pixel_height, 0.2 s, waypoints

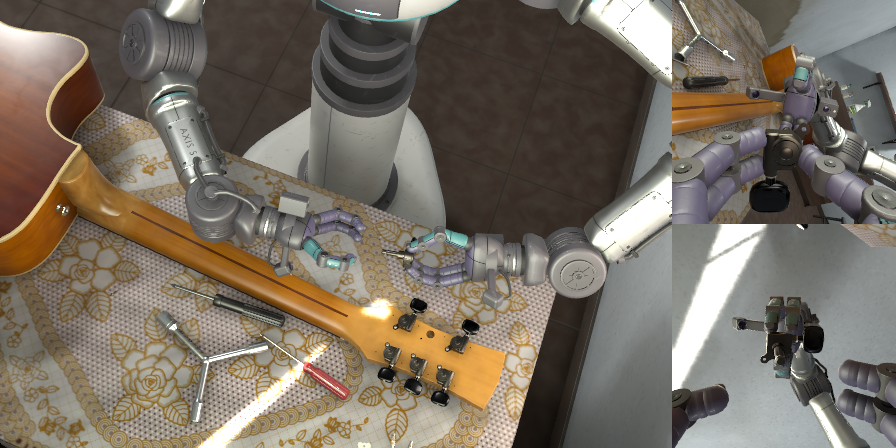R 74 797 342, 97 0 -25, 21 56 80, 47, tips 0 -30 84, 8 28 86, -8 28 85. L 134 790 328, -99 14 7, -9 -87 49, 14, tips 0 12 95, 8 -13 96, -8 -13 96. Camera 929, 5 91 42, 100 -6 0

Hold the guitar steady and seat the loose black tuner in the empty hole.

R314247101538525539499t500500500i500500500m500499500 L427276129491491444487t500482491i500515494m500514494
